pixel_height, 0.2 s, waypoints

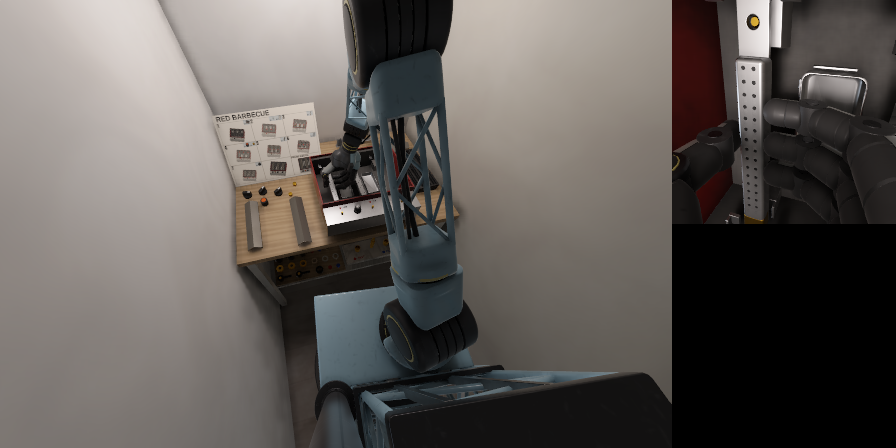R 5 716 666, -25 97 -7, 94 26 23, 17, tips 0 -47 177, 30 -7 162, 0 -7 162, -30 -7 162. Base. Camera 795, 0 84 54, 100 0 0

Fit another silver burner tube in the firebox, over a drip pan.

R336183072500500500485t500525495i500490492m500490493r500490493 B500500500
